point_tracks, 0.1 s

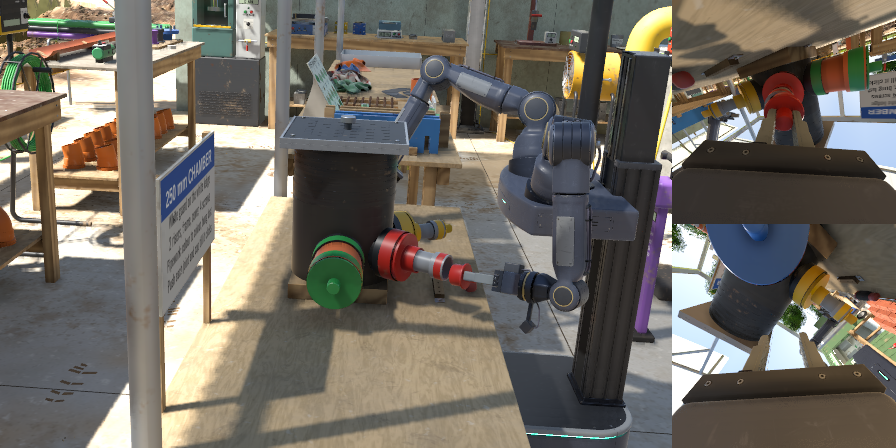R 139 -137 2290, -6 30 -95, 74 66 16, 43. L 308 120 1811, -82 -12 56, -54 -14 -83, 22. Base. Camera 1420, 4 -95 -30
0: (383.6, 165.8, 2.404)
1: (375.7, 168.0, 2.285)
2: (391.7, 182.6, 2.295)
10: (521.5, 284.7, 1.744)
11: (467.4, 275.2, 1.794)
12: (474.8, 276.8, 1.828)
base: (0.000, 0.000, 0.000)

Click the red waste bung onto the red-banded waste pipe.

0: (383.6, 165.8, 2.404)
1: (375.7, 168.1, 2.285)
2: (391.6, 182.6, 2.295)
10: (521.0, 286.2, 1.757)
11: (469.3, 273.4, 1.812)
12: (472.5, 273.9, 1.829)
base: (0.000, 0.000, 0.001)
